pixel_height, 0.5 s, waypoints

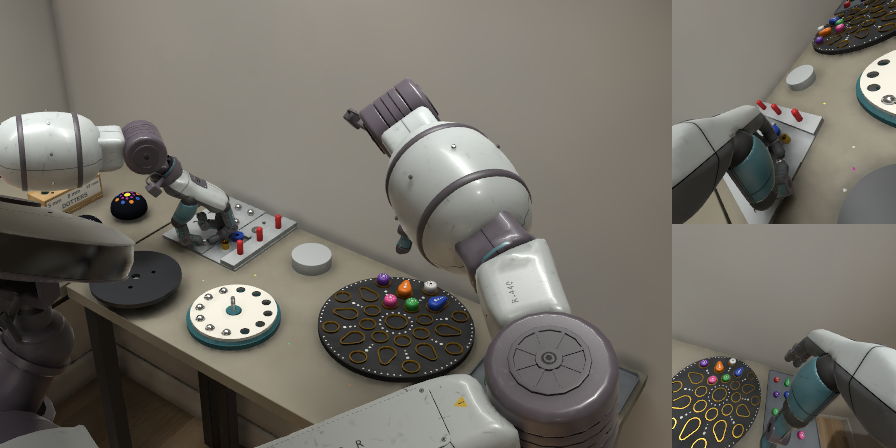R 173 683 1058, 0 100 0, 80 0 60, 119, tips 21 -14 152, 30 130 154, 6 130 155. L -248 955 1403, -7 100 -3, -93 -7 -36, 1, tips 24 -42 132, 27 -73 134, 9 -54 85. Camera 962, 1 54 84, 100 -2 0

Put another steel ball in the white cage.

R439227279 L203238020500500500499t500498500i500502500m500499496
